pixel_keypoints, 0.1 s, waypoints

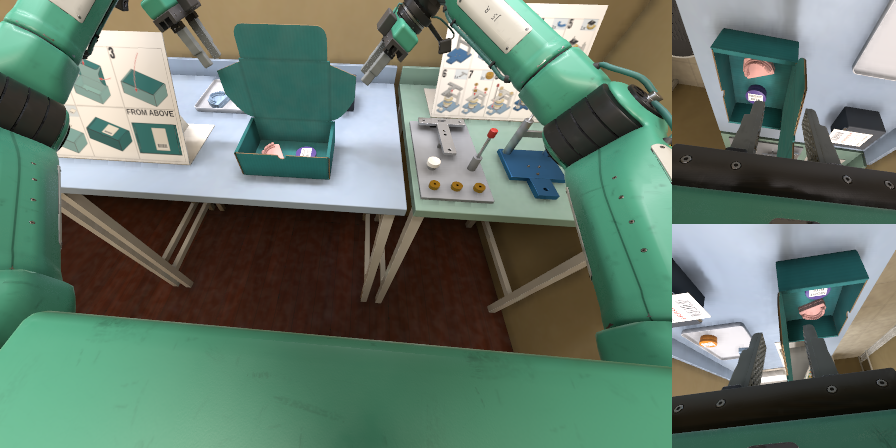R 74 -354 576, -59 44 67, -3 82 -57, 40. L -288 -383 559, 40 56 72, 10 -81 58, 40. Base. Camera 476, 0 -57 -82

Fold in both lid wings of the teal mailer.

R568203509529267513529287506 L325153523377240520368256522 B500500500
